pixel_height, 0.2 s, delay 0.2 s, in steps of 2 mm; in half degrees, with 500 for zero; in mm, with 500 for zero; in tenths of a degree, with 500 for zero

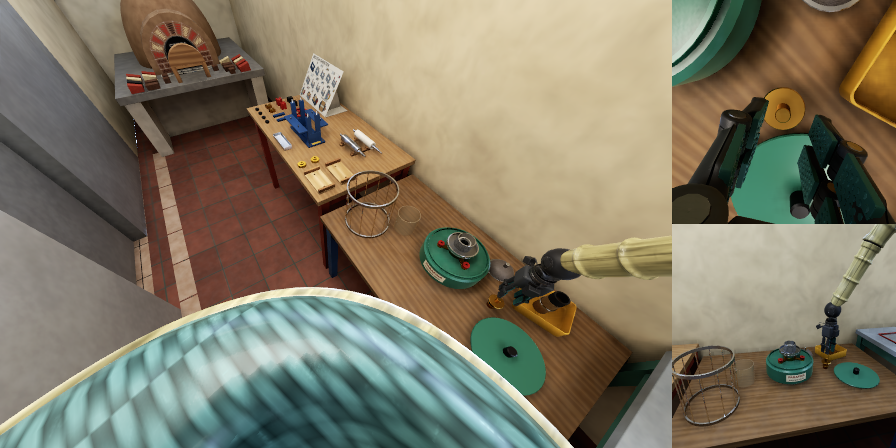R 625 790 288, 0 100 0, 85 0 -53, 40. Base. Camera 1621, 0 79 61, 100 0 0

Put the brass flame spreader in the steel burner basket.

R501297393500500500494 B500500500
